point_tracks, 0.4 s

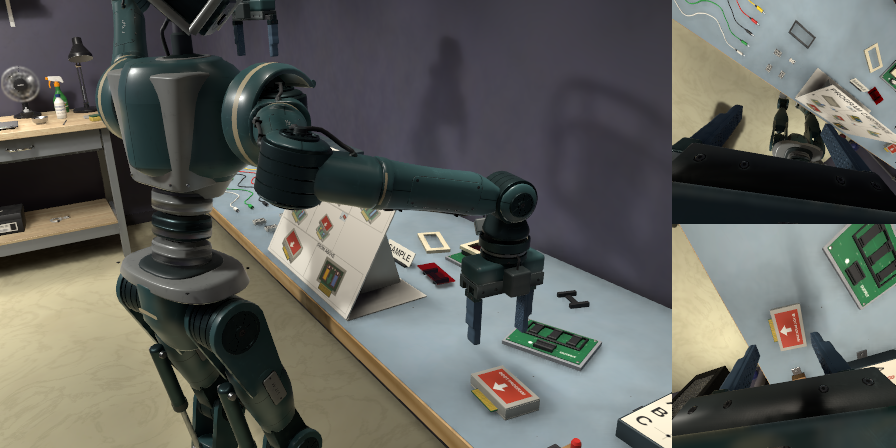R 242 156 882, 4 93 37, 94 -16 31, 72. L -195 -428 1460, 5 94 35, 75 20 -63, 110. Base. Camera 585, -5 -94 -35
0: (502.3, 254.8, 0.837)
1: (470.3, 334.4, 0.868)
2: (522.9, 321.0, 0.896)
10: (251.5, -1.6, 1.418)
11: (274.3, 50.5, 1.419)
12: (239.0, 49.8, 1.501)
base: (0.000, 0.000, 0.000)

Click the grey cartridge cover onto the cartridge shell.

0: (500.0, 249.1, 0.836)
1: (467.9, 328.9, 0.867)
2: (520.6, 315.7, 0.895)
10: (251.6, -1.7, 1.418)
11: (274.4, 50.5, 1.419)
12: (239.1, 49.8, 1.501)
